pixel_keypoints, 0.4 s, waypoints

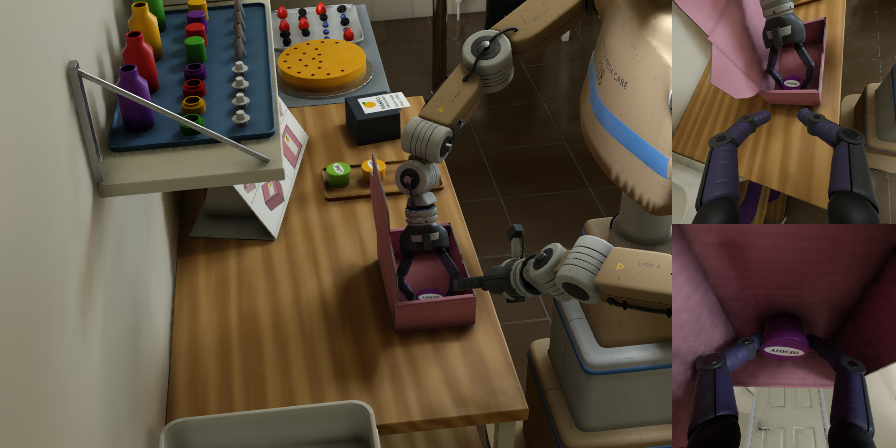R 177 142 1837, 11 98 15, 99 -12 6, 46, tips 0 -30 146, 0 32 147. L 236 105 1645, -40 14 91, 92 2 40, 31, tips 0 24 146, 0 -24 146. Base. Camera 1237, -6 -81 -59

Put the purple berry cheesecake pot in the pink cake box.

R586517501578613501605607500t500501500i500498499 L677581500651590501623591500t500500501i500500500 B500500500
